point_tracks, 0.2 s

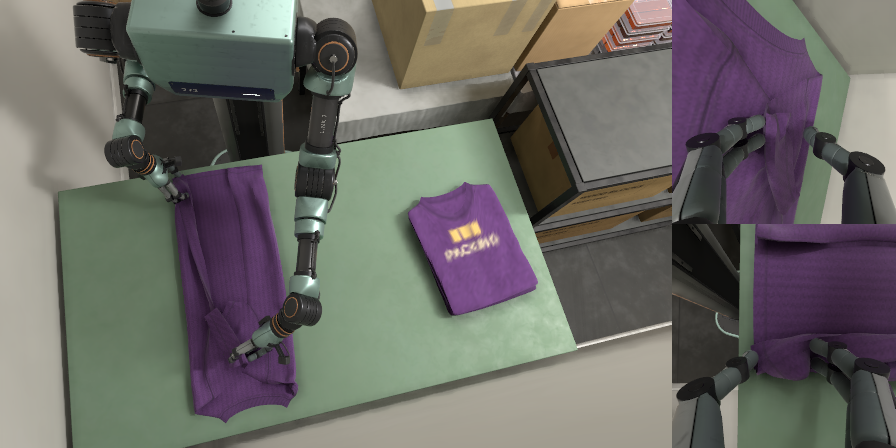R -449 -112 1422, 27 27 93, 28 90 -34, 57, tips 0 -37 146, 12 36 147, -12 38 147. L -237 334 1259, -68 57 46, -57 -1 -82, 42, tips 0 30 145, 12 -29 147, -12 -29 147. Base. Camera 1364, 8 -33 -94
0: (152.6, 168.4, 1.311)
1: (175.8, 172.3, 1.435)
2: (180.3, 195.7, 1.409)
3: (0.000, -0.037, 0.146)
4: (0.012, 0.036, 0.147)
5: (-0.012, 0.038, 0.147)
10: (270.8, 332.2, 1.204)
11: (232.5, 357.2, 1.234)
12: (250.1, 352.2, 1.285)
13: (0.000, 0.030, 0.145)
14: (0.012, -0.029, 0.147)
15: (-0.012, -0.029, 0.147)
base: (0.000, 0.000, 0.000)

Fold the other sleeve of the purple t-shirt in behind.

0: (152.3, 168.1, 1.307)
1: (175.5, 172.1, 1.431)
2: (180.0, 195.4, 1.406)
3: (0.000, -0.038, 0.146)
5: (-0.012, 0.034, 0.146)
10: (275.1, 329.6, 1.206)
11: (236.8, 354.6, 1.236)
12: (254.2, 349.7, 1.287)
